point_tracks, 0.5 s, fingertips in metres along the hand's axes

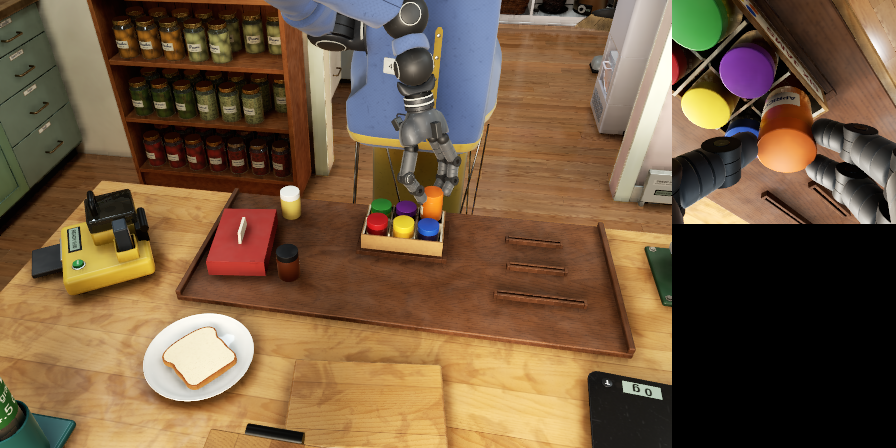R 204 -73 1236, 19 90 38, 81 -37 45, 36, tips 0 -30 176, 15 29 178, -15 28 178. Base. Camera 1714, -3 -78 -62
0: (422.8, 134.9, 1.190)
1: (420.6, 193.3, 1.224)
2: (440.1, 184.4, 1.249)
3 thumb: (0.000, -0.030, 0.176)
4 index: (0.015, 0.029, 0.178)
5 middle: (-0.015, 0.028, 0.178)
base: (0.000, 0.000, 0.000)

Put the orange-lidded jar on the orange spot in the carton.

0: (421.5, 151.3, 1.214)
1: (422.0, 207.0, 1.251)
2: (436.1, 200.3, 1.270)
3 thumb: (0.000, -0.018, 0.173)
4 index: (0.015, 0.021, 0.175)
5 middle: (-0.015, 0.020, 0.175)
